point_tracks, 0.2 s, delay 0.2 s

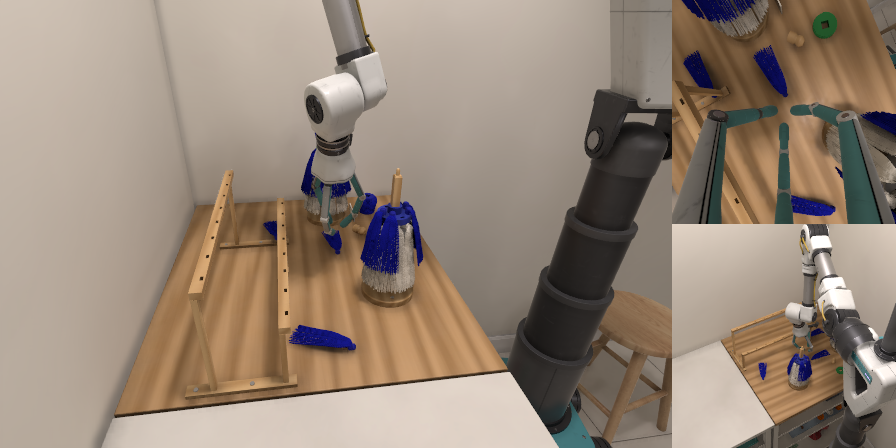R -2 1 836, 1 69 72, 66 54 -53, 22, tips 0 -17 200, 15 9 199, -15 9 200. Base. Camera 518, 1 -87 -49
0: (332.9, 181.2, 0.750)
1: (327.7, 218.3, 0.847)
2: (340.2, 228.5, 0.825)
3: (0.000, -0.017, 0.200)
4: (0.015, 0.009, 0.199)
5: (-0.015, 0.009, 0.200)
base: (0.000, 0.000, 0.000)

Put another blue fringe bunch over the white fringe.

0: (339.9, 194.4, 0.808)
1: (329.4, 233.9, 0.890)
2: (346.0, 238.8, 0.879)
5: (-0.014, 0.008, 0.199)
